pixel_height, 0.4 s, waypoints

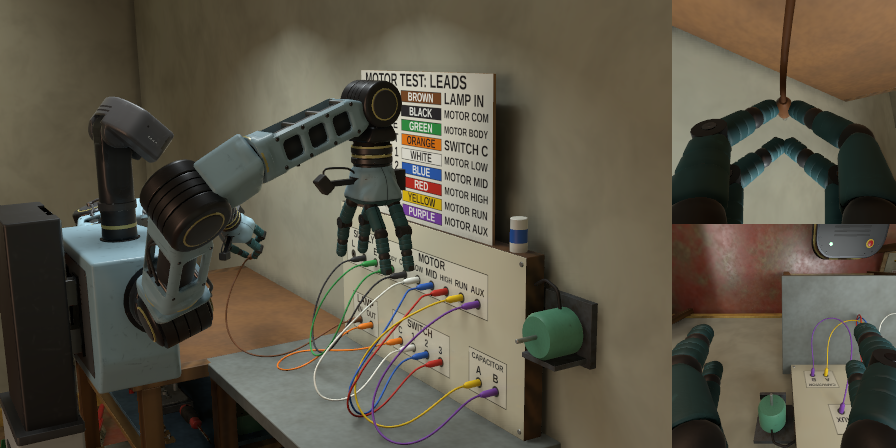R 46 307 1249, 0 100 0, -47 0 88, 112, tips 19 -66 131, 19 66 131, -19 66 131, -19 -66 131. L -217 477 2044, 27 64 72, -94 -1 35, 6, tips 18 11 130, 19 -12 131, -19 -6 129, -19 6 129. Base. Camera 691, -1 20 98, 100 3 0

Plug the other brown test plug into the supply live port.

R373254384500500500500i500500500m500500500r500500500 L289242245499562499494t500492496i500514494m500508496r500493496 B500500500
